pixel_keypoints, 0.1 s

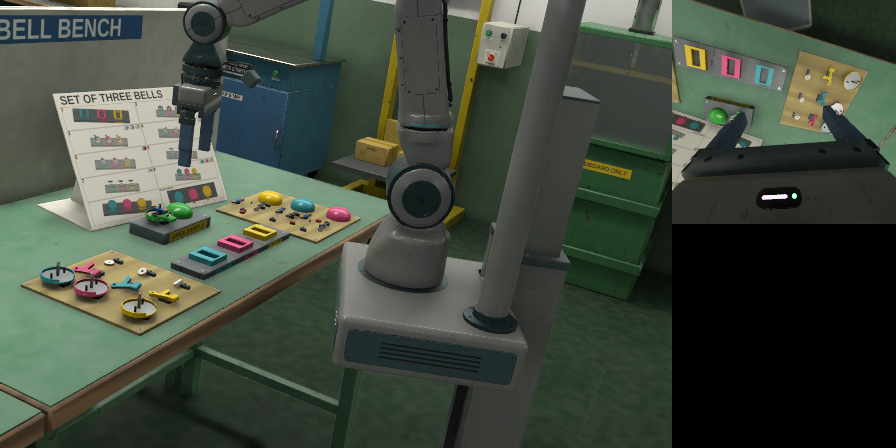R -247 -127 1386, -15 93 32, -12 31 -94, 110. Base. Camera 595, 15 -93 -32

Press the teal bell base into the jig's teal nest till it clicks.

R368302537376389533346410538 B500500500
